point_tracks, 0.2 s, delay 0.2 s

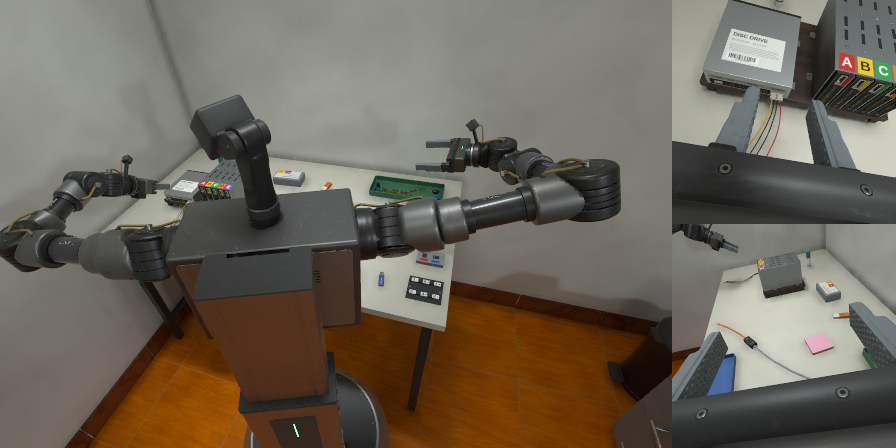R 265 -205 1055, -88 -9 47, 40 -67 63, 110. L -643 -141 1302, 29 -9 95, 95 17 -28, 43. Base. Camera 910, -6 -75 -66
0: (466.7, 153.9, 0.999)
1: (418.7, 166.5, 1.015)
2: (429.4, 142.6, 1.096)
10: (132.2, 184.0, 1.188)
11: (166.6, 185.7, 1.293)
12: (152.6, 183.3, 1.310)
base: (0.000, 0.000, 0.000)

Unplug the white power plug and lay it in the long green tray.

0: (466.6, 153.8, 0.999)
1: (418.5, 166.4, 1.015)
2: (429.2, 142.5, 1.096)
10: (140.8, 190.2, 1.225)
11: (173.5, 191.4, 1.331)
12: (159.9, 189.0, 1.348)
